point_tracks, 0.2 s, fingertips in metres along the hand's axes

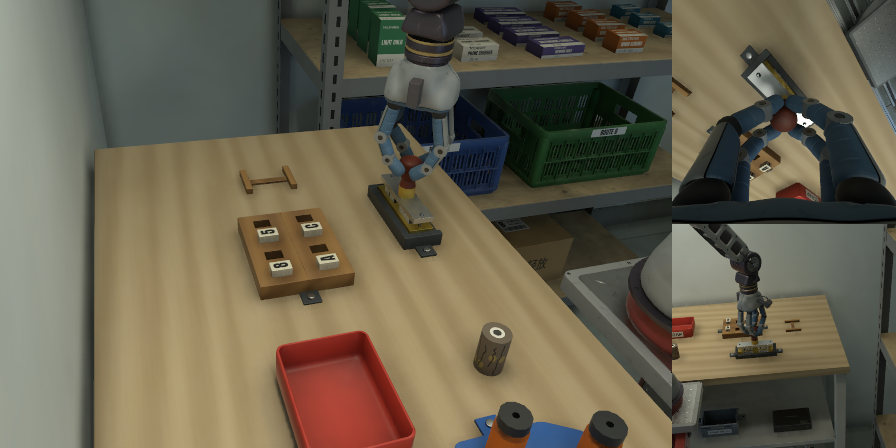R 105 -86 848, -7 82 57, 93 26 -27, 1, tips 20 -7 146, 18 10 146, -18 11 146, -18 -11 146. Base. Camera 1299, 6 -82 -57
0: (422.9, 79.6, 0.780)
1: (402.9, 159.8, 0.851)
2: (417.4, 163.4, 0.845)
3 thumb: (0.020, -0.007, 0.146)
4 index: (0.018, 0.010, 0.146)
5 middle: (-0.018, 0.011, 0.146)
6 ring: (-0.018, -0.011, 0.146)
base: (0.000, 0.000, 0.000)

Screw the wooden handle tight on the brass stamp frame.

0: (422.9, 79.5, 0.780)
1: (402.3, 159.8, 0.851)
2: (417.9, 163.3, 0.845)
3 thumb: (0.019, -0.010, 0.146)
4 index: (0.018, 0.011, 0.145)
5 middle: (-0.018, 0.011, 0.145)
6 ring: (-0.018, -0.011, 0.145)
